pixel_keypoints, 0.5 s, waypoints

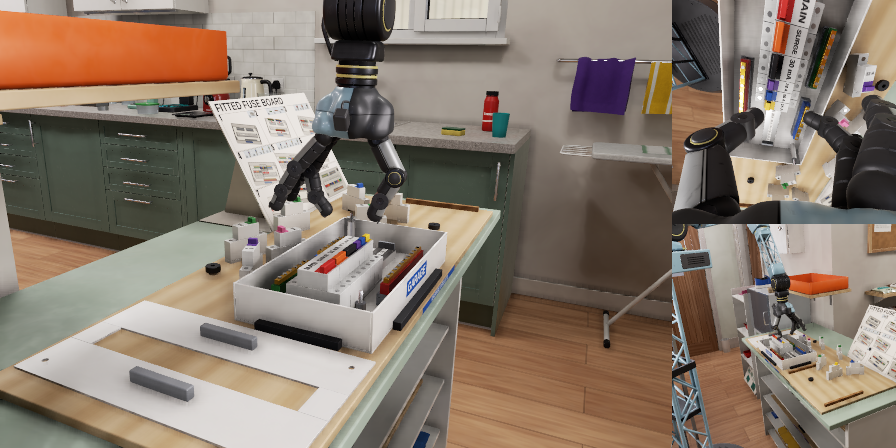R 21 -28 827, -4 96 29, -96 -12 25, 54, tips 0 -40 175, 30 107 170, 0 37 178, -30 106 170. Camera 352, 2 -96 -29

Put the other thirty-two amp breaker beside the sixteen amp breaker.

R480354505500472533446473465t500492500i500518487m500508500r500517488
